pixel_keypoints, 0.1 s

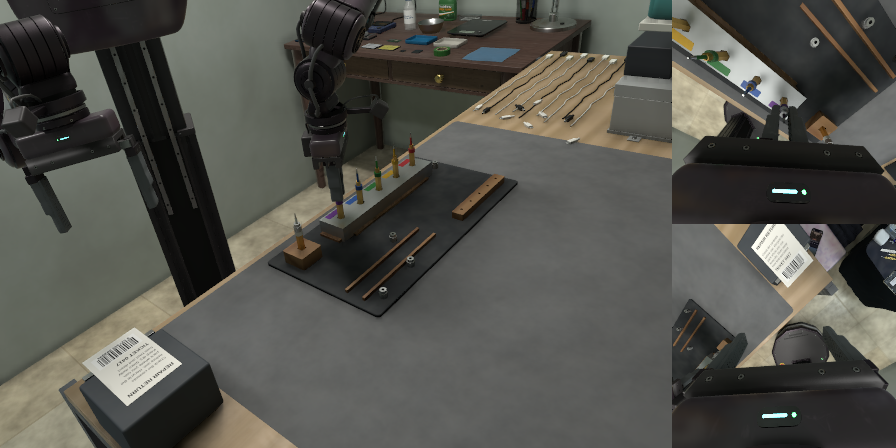R -303 -18 695, 24 88 42, -96 27 -1, 110. L 3 -58 927, 13 83 54, -12 56 -82, 12. Base. Camera 539, -13 -83 -54

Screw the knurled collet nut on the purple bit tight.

R230349500 L492355504500454508503445497 B500500500
